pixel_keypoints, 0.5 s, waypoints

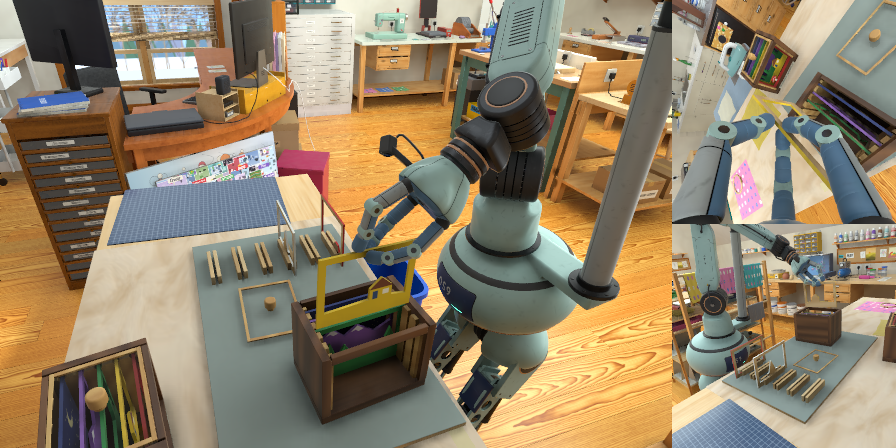R 46 35 554, -71 70 7, 57 51 64, 8, tips 0 -21 147, 8 2 146, -6 2 146. Base. Camera 1501, 2 -86 -52

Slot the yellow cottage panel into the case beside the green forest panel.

R605448493529534488544554499t500500500i478499488m521496487 B500500500
